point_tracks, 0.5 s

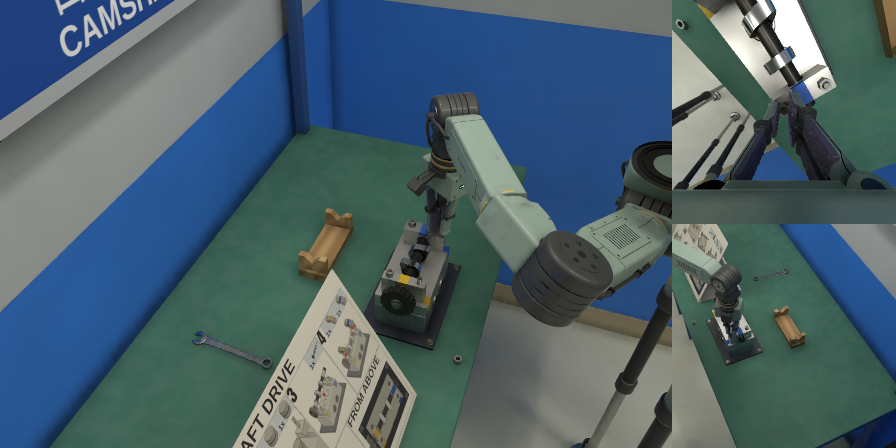R 203 0 1186, 3 74 67, -56 -54 62, 11. Base. Camera 945, -3 -74 -67
0: (445.8, 173.3, 1.106)
1: (445.4, 227.2, 1.177)
2: (434.5, 218.5, 1.196)
base: (0.000, 0.000, 0.000)

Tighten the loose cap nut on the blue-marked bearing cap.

0: (445.3, 173.7, 1.106)
1: (437.3, 226.2, 1.179)
2: (441.8, 220.2, 1.192)
